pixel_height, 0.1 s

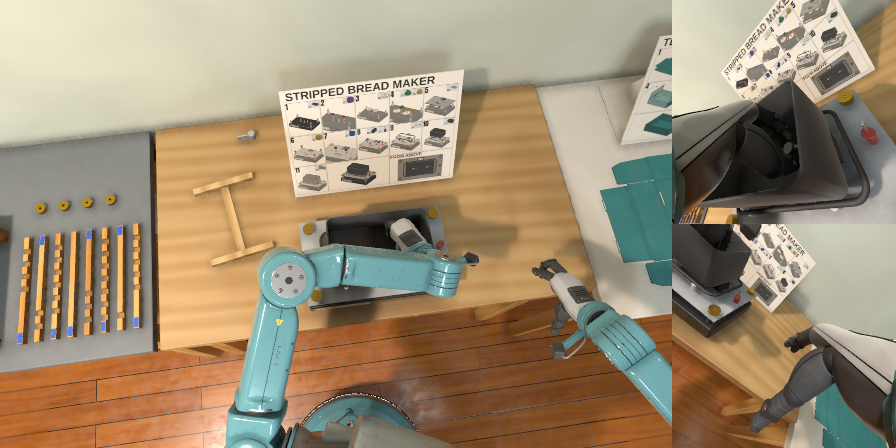R 430 995 169, 0 100 0, -12 0 99, 96, tips 15 -16 121, 24 110 123, 6 111 123. L 140 1046 301, -6 100 5, 46 7 -89, 26, tips 15 -26 124, 25 -67 125, 6 -67 125. Base. Camera 1195, 0 95 32, 100 0 0

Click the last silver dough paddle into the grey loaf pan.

Rt501504502i500496502m500495502 L399244149500500500499i500500500m500500500 B500500500
